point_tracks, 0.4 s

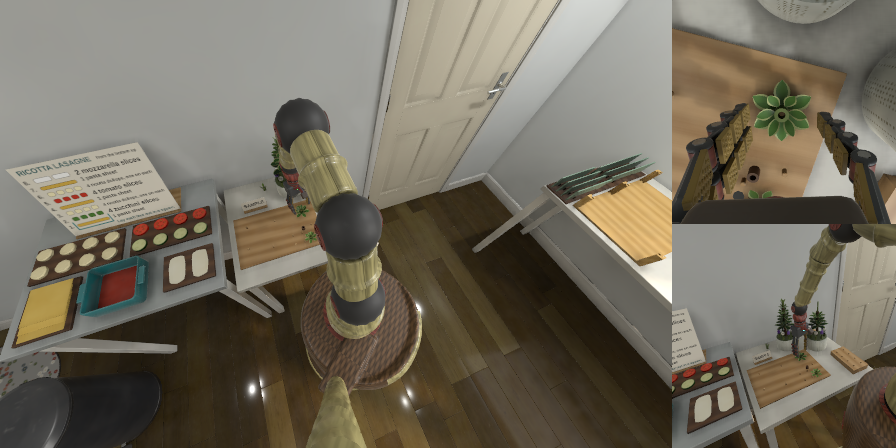R -173 -92 1094, 0 50 86, 81 -51 30, 71. Base. Camera 959, 0 -51 -86
0: (295.8, 188.5, 0.991)
1: (291.4, 208.8, 1.081)
2: (307.4, 199.7, 1.108)
base: (0.000, 0.000, 0.000)

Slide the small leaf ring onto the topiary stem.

0: (295.9, 189.0, 0.993)
1: (291.4, 208.9, 1.084)
2: (307.6, 200.2, 1.110)
